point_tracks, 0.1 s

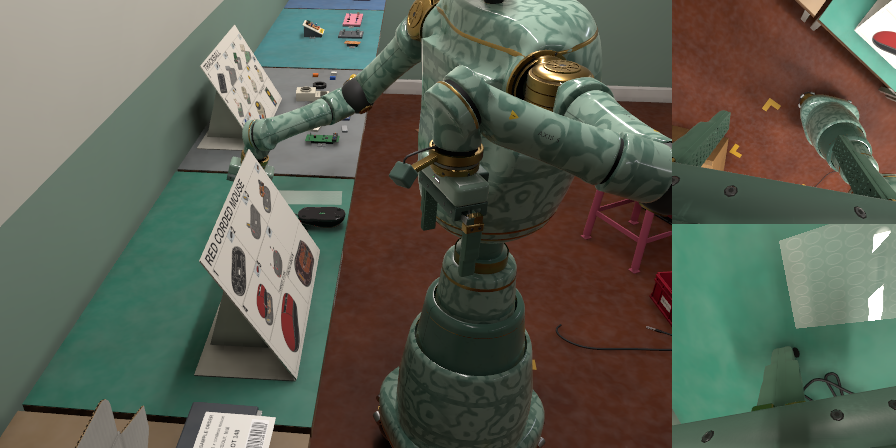R -243 -51 1748, -28 80 53, 96 24 14, 0. L 156 27 940, 1 84 53, -31 -51 80, 110. Base. Camera 903, -1 -85 -53
0: (251.8, 164.5, 1.685)
1: (238.3, 202.4, 1.747)
2: (245.8, 204.3, 1.750)
10: (453.2, 166.2, 0.876)
11: (426.2, 218.9, 0.993)
12: (467.3, 268.1, 0.888)
base: (0.000, 0.000, 0.000)

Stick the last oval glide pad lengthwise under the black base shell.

0: (252.4, 165.3, 1.686)
1: (239.3, 203.2, 1.749)
2: (246.8, 205.0, 1.751)
10: (453.4, 166.0, 0.876)
11: (426.4, 218.8, 0.993)
12: (467.4, 267.9, 0.888)
